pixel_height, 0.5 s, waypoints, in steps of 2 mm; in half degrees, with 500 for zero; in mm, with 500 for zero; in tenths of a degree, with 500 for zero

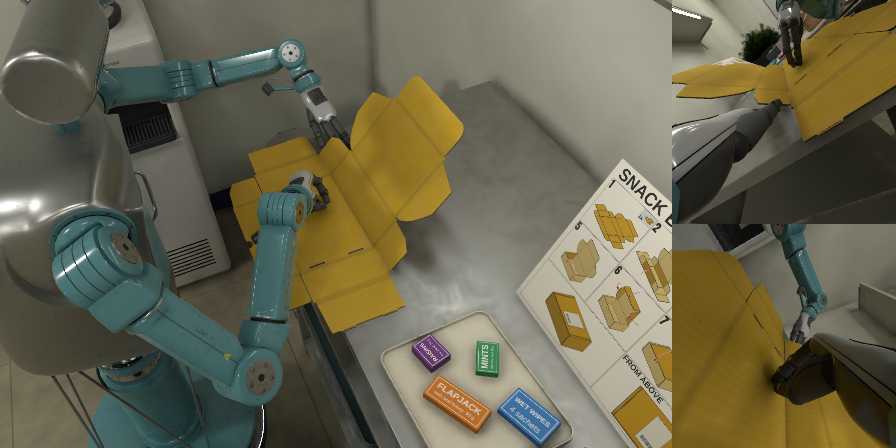R -110 920 917, 40 86 31, -13 -28 95, 0, tips 13 43 122, 22 50 126, 4 52 125. L -102 966 1159, 11 98 -15, -55 19 81, 29, tips 55 -103 75, 26 -141 100, 4 -153 103. Base. Camera 1788, -6 73 68, 100 8 0

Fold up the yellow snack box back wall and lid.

R320207428497500501500t502502500i500499500m500499499 L321134422520494516499t499499499i501498497m500499499
